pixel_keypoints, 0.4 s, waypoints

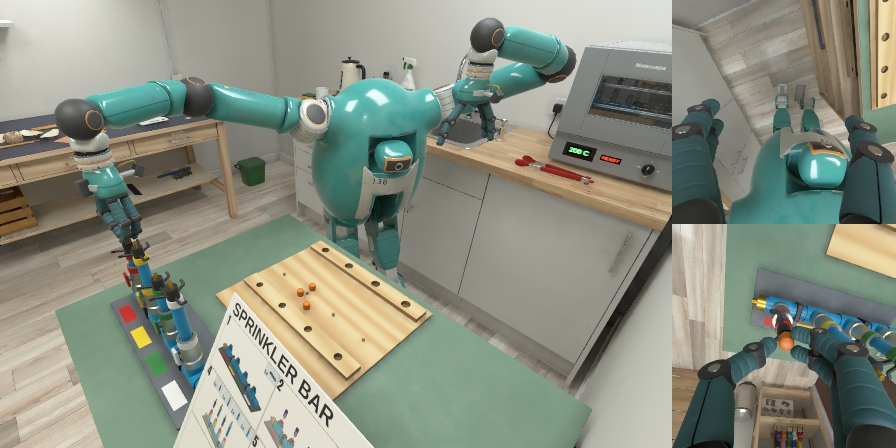R -446 19 753, 4 87 49, 87 21 -46, 14, tips 0 -16 145, 12 15 146, -12 14 146. L 337 -227 937, -2 84 54, -93 18 -31, 126, tips 0 75 145, 12 -74 147, -12 -74 147. Base. Camera 635, 2 -84 -53

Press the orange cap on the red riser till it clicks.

R271425473286503478298509474t500498500i500502500m500503500 L638297500 B500500500
